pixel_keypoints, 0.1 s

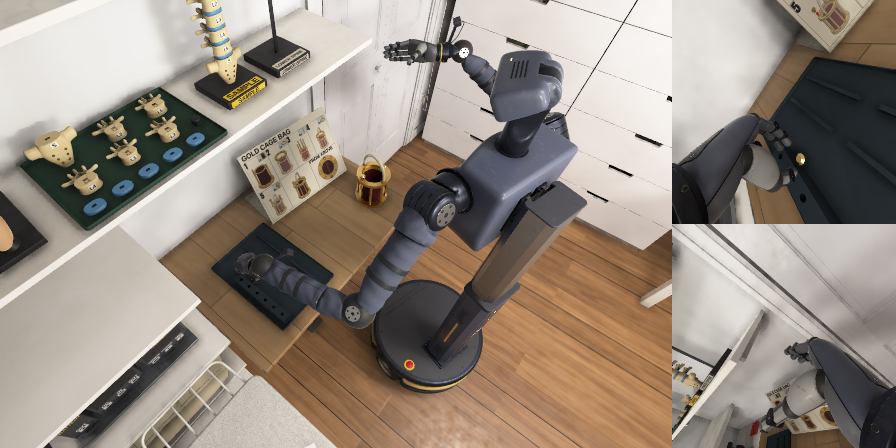R 212 -572 1276, -82 49 -30, -56 -63 54, 96, tips 15 -12 123, 21 106 124, 4 106 125, -13 107 122, -28 104 102. L -291 177 1304, -14 65 75, 60 65 -46, 31, tips 14 -24 124, 24 -70 125, 7 -70 125, -10 -40 66, -21 -40 59. Base. Camera 2058, 0 -57 -82

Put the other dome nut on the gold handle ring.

R587230500t500500500 L415546505420582506413569503t500500500i500499500m500500500r500500500l500500500 B500500500
